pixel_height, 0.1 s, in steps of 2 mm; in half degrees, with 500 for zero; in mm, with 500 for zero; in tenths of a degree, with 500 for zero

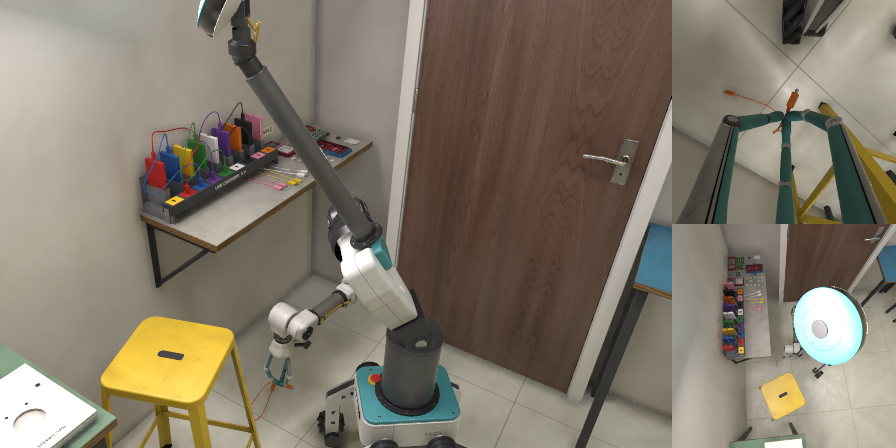R -129 1478 1386, -5 100 2, -38 0 -93, 1, tips 0 -6 200, 6 5 200, -2 6 200. Base. Camera 1737, 2 52 85, 100 -4 0

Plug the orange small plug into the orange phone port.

R287379147511523489499t500510496i489492495m506492496 B500500500
